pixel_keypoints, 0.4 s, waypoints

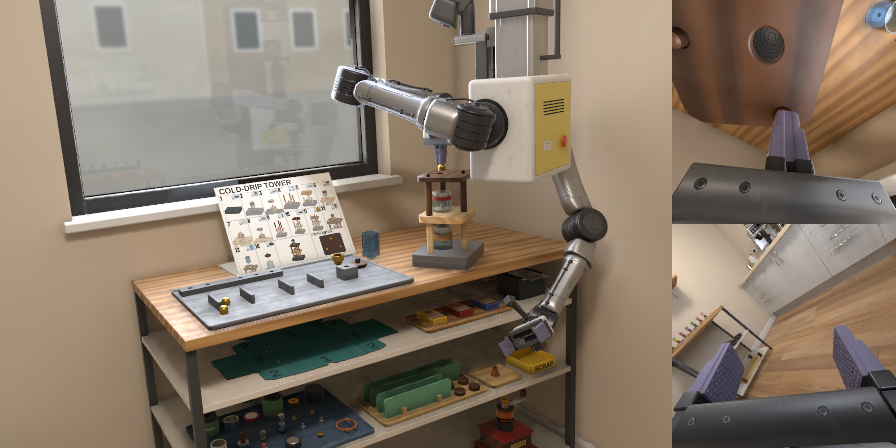R 479 303 1637, -57 16 -81, -68 46 57, 94. L 331 -201 2005, 6 98 21, -84 -6 53, 0. Base. Camera 1344, -6 -98 -21

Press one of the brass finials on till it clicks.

R699653499704662499666685499 L598336494591393499608393489 B500500500
